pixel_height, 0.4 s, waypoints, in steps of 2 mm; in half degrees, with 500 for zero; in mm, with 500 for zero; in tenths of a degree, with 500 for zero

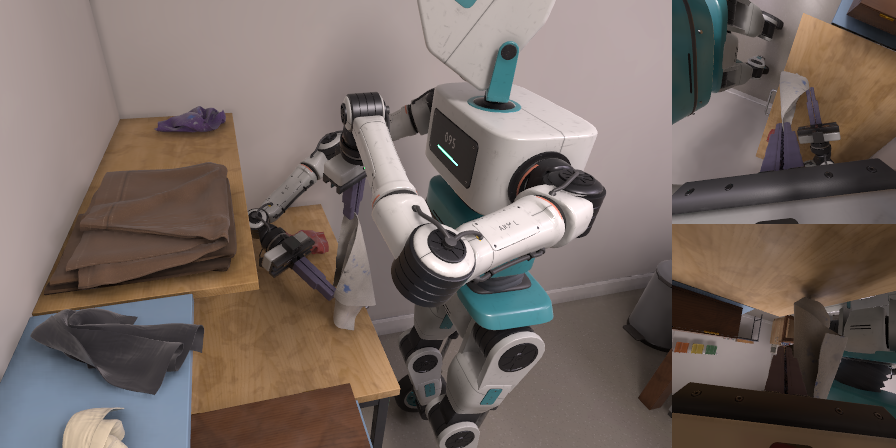R 5 688 748, 73 33 -60, 64 0 77, 2. L 45 483 780, -3 95 33, -73 20 -65, 2. Base. Camera 1575, 1 55 83, 100 -3 0

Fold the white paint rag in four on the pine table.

R319272450504529505499 L349219538500475500503 B500500500
